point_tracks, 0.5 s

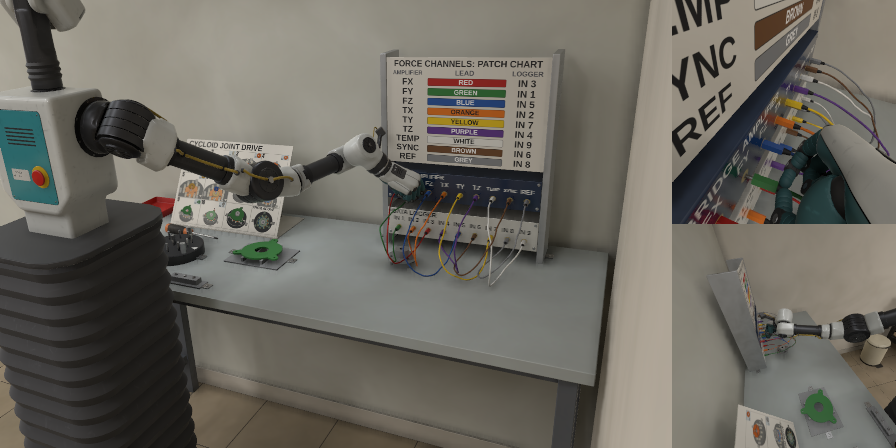R 211 -72 1718, 22 64 73, 92 11 -38, 0, tips 17 38 106, 19 53 109, 7 45 63, -10 43 56, -22 41 51. Base. Camera 736, -5 -93 -36
0: (403.8, 167.6, 1.630)
1: (406.3, 197.3, 1.722)
2: (413.1, 198.0, 1.714)
3: (0.017, 0.038, 0.106)
4: (0.019, 0.053, 0.109)
5: (0.007, 0.045, 0.063)
6: (-0.010, 0.043, 0.056)
7: (-0.022, 0.041, 0.051)
base: (0.000, 0.000, 0.000)

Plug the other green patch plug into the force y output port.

0: (403.7, 167.1, 1.632)
1: (406.1, 196.7, 1.724)
2: (413.1, 197.4, 1.716)
3: (0.019, 0.047, 0.101)
4: (0.021, 0.043, 0.102)
